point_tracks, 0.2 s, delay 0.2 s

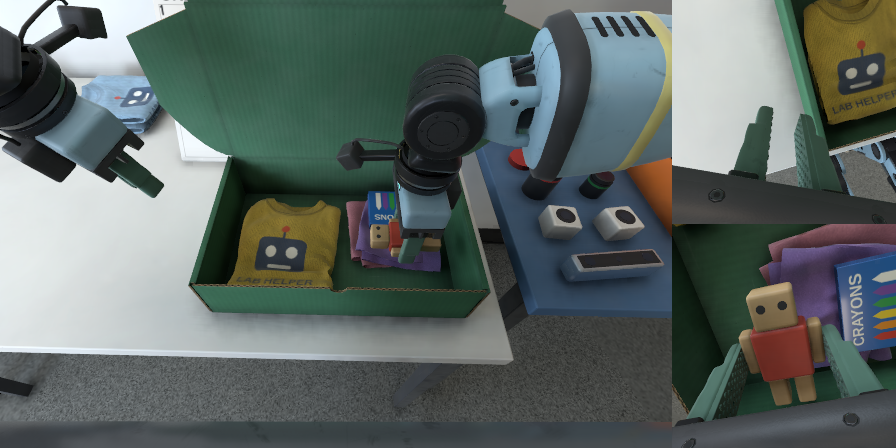R 98 16 472, 0 59 81, 1 -81 59, 60. L -223 -50 379, 13 37 92, 87 41 -29, 20. Base. Head 0 54. Camera 1259, 0 -58 -81
0: (421.5, 174.9, 0.375)
1: (406.5, 258.3, 0.449)
2: (400.4, 212.0, 0.495)
10: (40.9, 106.7, 0.268)
11: (152.5, 186.1, 0.373)
12: (128.5, 173.3, 0.384)
base: (0.000, 0.000, 0.000)
head: (0.001, 0.950)

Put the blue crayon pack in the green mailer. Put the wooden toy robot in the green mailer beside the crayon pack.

0: (415.5, 189.7, 0.395)
1: (401.9, 265.8, 0.471)
2: (396.7, 222.7, 0.515)
10: (40.8, 106.9, 0.269)
11: (152.5, 186.2, 0.373)
12: (128.5, 173.5, 0.384)
